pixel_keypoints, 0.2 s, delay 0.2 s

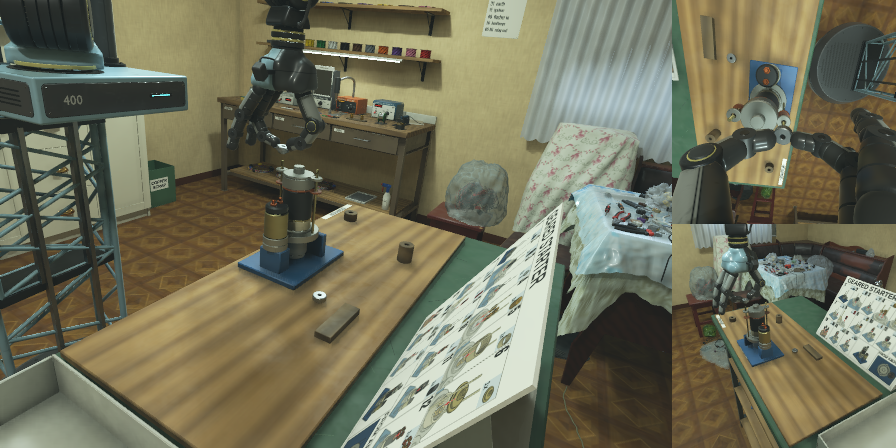R -103 -150 793, -10 92 38, -90 -24 36, 16, tips 0 -22 158, 30 96 176, 0 18 161, -30 95 176. Base. Camera 426, 10 -92 -38

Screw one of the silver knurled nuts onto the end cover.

R449290502451388505441385498t500505497i500500499m500492497r500500500 B500500500
